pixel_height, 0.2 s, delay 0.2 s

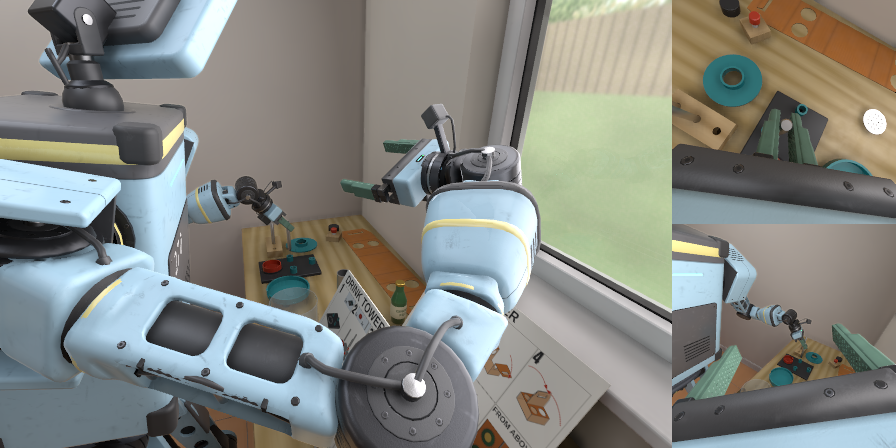R 57 143 582, -68 7 73, 65 -40 65, 110. L -171 486 1106, 54 76 35, 55 0 -84, 12. Base. Camera 641, -1 40 92, 100 1 0

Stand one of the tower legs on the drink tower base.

R370165498 L294230151500515500489 B500500500
